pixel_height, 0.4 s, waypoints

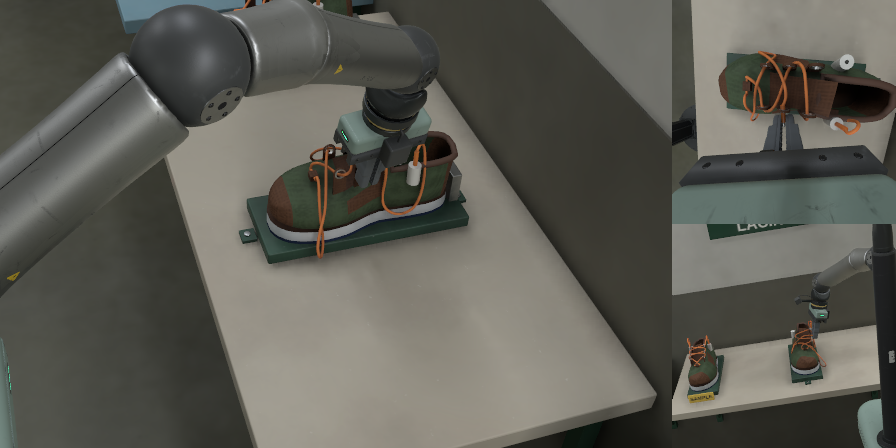R 83 803 970, -12 97 22, 88 0 47, 5. Camera 932, 3 68 74, 100 -5 0

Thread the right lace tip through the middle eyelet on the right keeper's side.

R368178128500500500495
